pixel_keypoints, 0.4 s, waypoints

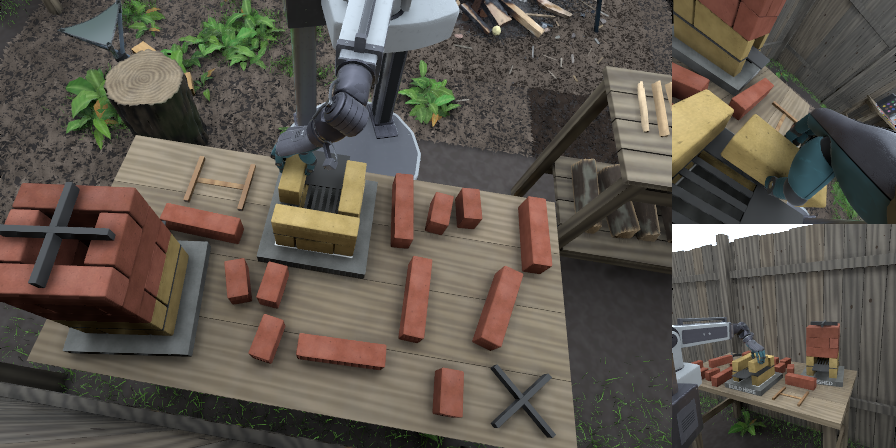R -101 -133 964, -5 44 90, -99 -17 3, 44, tips 15 16 122, 21 75 123, 4 75 123, -12 75 119, -27 75 108. Base. Camera 990, 4 -44 -90

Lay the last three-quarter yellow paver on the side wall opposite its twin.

R452380503465428503445423503t500534489i500482497m500490497r500495499l500498501 B500500500
